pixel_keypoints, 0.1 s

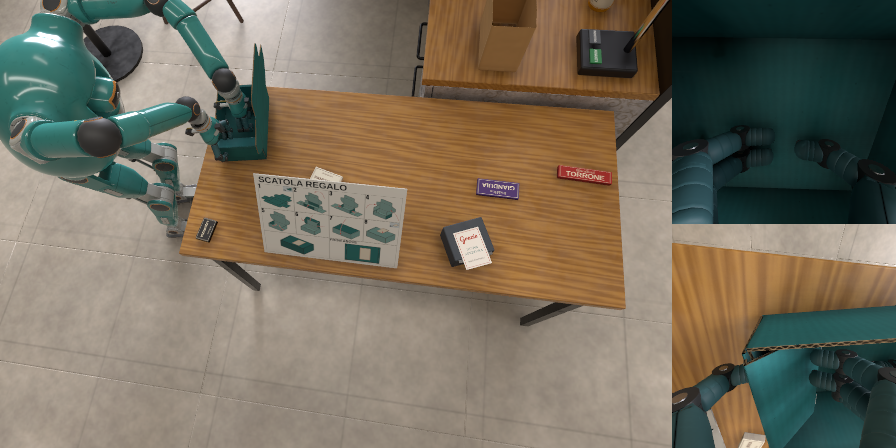R -363 -258 1518, 29 32 90, 1 -94 33, 48, tips 0 -33 129, 12 33 131, -12 32 131. L -307 -361 1606, 16 34 92, 2 -94 35, 18, tips 0 19 126, 12 -16 127, -12 -17 129. Base. Camera 1364, -8 -33 -94

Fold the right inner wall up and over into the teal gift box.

R374358502391396503393374501t500501500i500498500m500500501 L402320507415341507413359505t500503503i500496504m500498502 B500500500
